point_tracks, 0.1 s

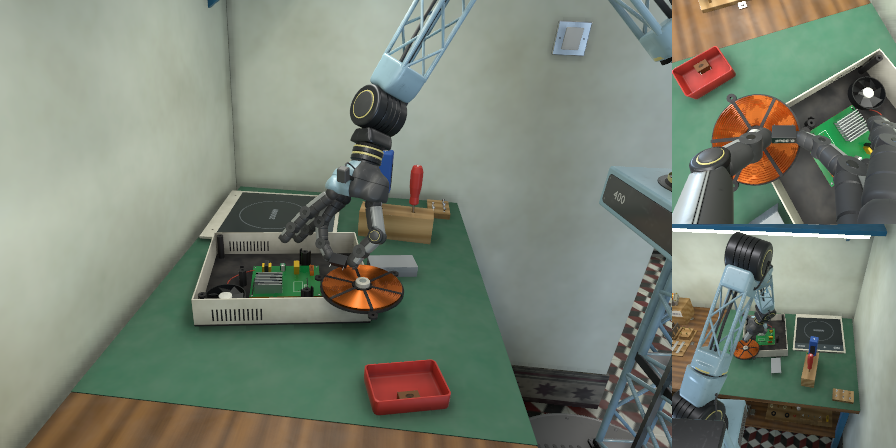R 11 55 886, -25 97 0, -88 -23 42, 30, tips 0 -28 176, 30 111 167, 0 26 178, -30 116 164. Base. Camera 557, 4 -90 -43
0: (356.7, 190.8, 0.885)
1: (352.5, 255.4, 0.875)
2: (329.4, 248.7, 0.896)
3: (0.000, -0.028, 0.176)
4: (0.030, 0.111, 0.167)
5: (0.000, 0.026, 0.178)
6: (-0.030, 0.116, 0.164)
base: (0.000, 0.000, 0.000)

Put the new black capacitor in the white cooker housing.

0: (350.0, 188.6, 0.871)
1: (343.6, 252.9, 0.878)
2: (328.0, 247.6, 0.895)
3: (0.000, -0.026, 0.174)
4: (0.030, 0.111, 0.168)
5: (0.000, 0.022, 0.177)
6: (-0.030, 0.117, 0.164)
